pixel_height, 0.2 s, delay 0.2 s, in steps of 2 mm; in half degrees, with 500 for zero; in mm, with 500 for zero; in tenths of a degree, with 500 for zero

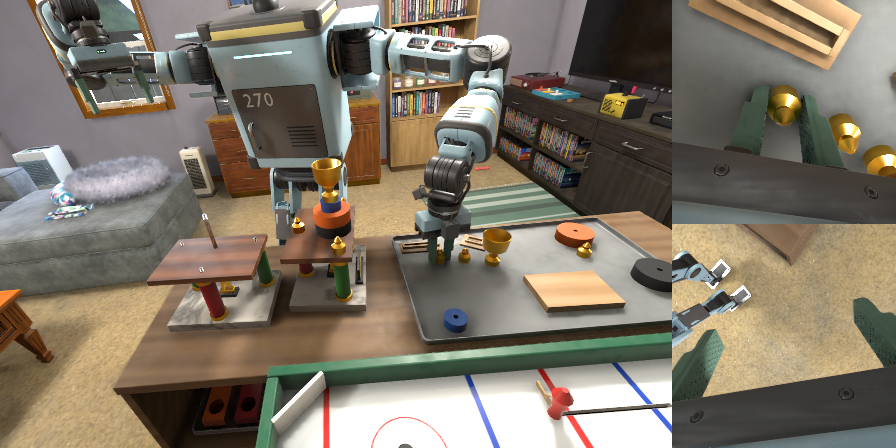R -518 101 800, 19 97 -18, -66 -1 -75, 110. L 200 482 609, 0 100 0, 98 0 20, 26. Base. Camera 1301, -5 52 85, 100 10 0

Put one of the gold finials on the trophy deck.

R123102600 L438235442500496500498
